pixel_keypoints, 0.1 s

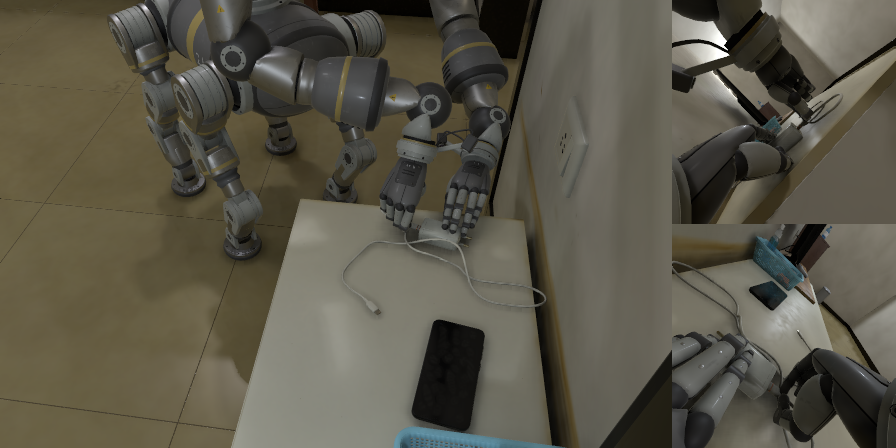R 119 4 990, -1 72 69, -40 63 -66, 0, tips 12 33 90, 16 43 93, 5 37 56, -9 34 50, -18 34 45. L 200 -1 1021, -21 95 22, 31 -15 94, 35, tips 21 -59 83, 16 -105 96, 2 -108 98, -15 -93 101, -24 -87 86. Camera 704, 0 -72 -70

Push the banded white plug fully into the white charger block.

R576421501571496503566511500t505516489i504483486m500500500r500500500l500500500 L625411515610505515606512531t499510508i502516508m502518507r505503501l501499500
